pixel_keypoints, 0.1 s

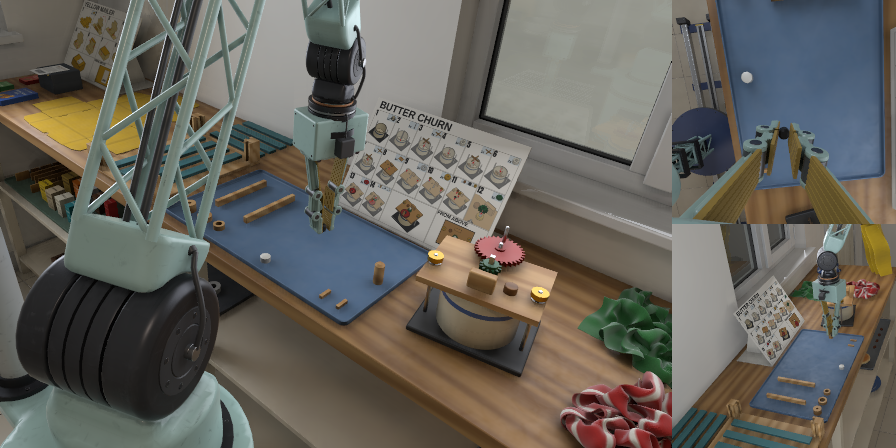R -28 -10 1121, -9 84 54, 82 -25 51, 16. Base. Camera 716, 7 -85 -53

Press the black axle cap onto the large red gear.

R515411480506491484515488476 B500500500
